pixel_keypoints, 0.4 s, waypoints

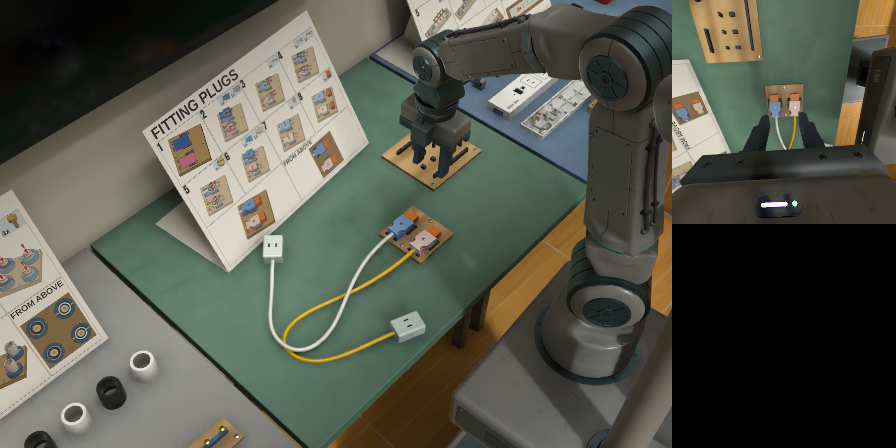R 163 -105 1397, 2 65 76, 74 50 -45, 41. Base. Camera 1932, -2 -65 -76

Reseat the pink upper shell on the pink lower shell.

R593425540576482538603508538 B500500500
